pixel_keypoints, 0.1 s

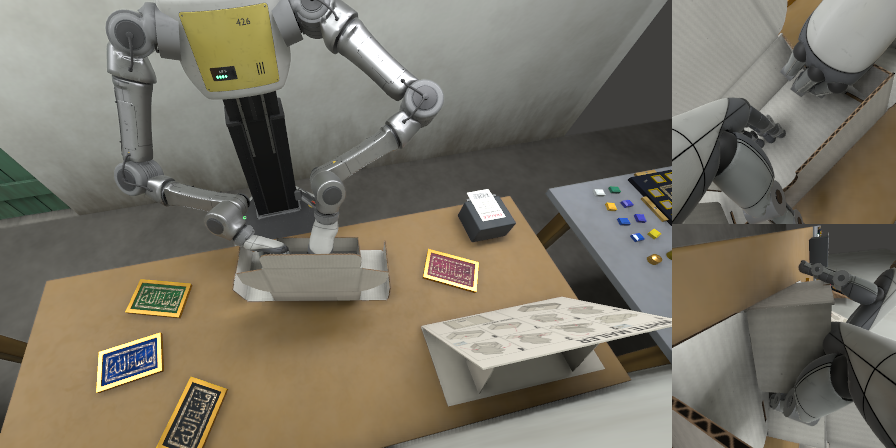R -160 158 919, 21 97 15, 97 -22 7, 0, tips 17 43 134, 25 60 136, 6 56 135, -12 54 130. L -46 91 957, 5 41 91, 20 -90 39, 104, tips 9 9 133, 24 -110 136, 7 -113 135, -12 -113 131. Base. Camera 877, 0 -55 -83

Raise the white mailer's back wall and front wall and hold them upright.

R435525515441584512447582512t501512496i498489496m500497498r500499500 L479525503489516501478573507t500499500i500498500m502494501r500500500 B500500500
